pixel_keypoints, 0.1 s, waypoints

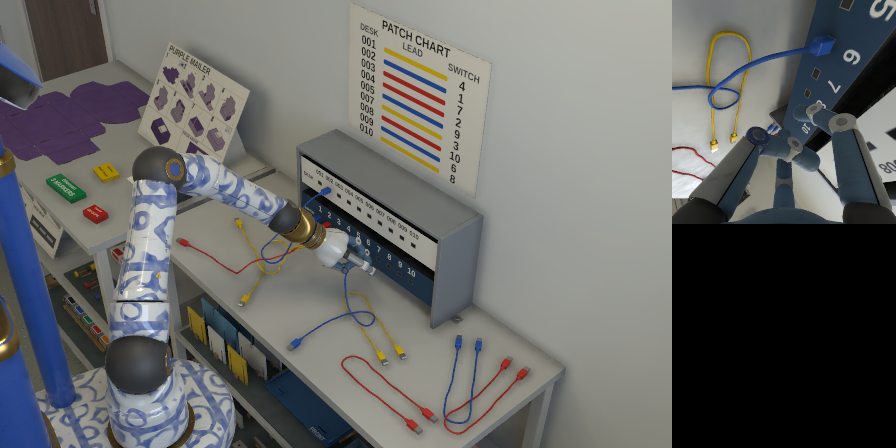R 66 102 1851, 71 48 51, 67 -67 -32, 31, tips 0 28 102, 18 10 146, -18 11 147. Base. Camera 1291, 0 -80 -59

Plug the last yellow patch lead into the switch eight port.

R505544496531608484549594474t500500500i500500500m500500500 B500499500
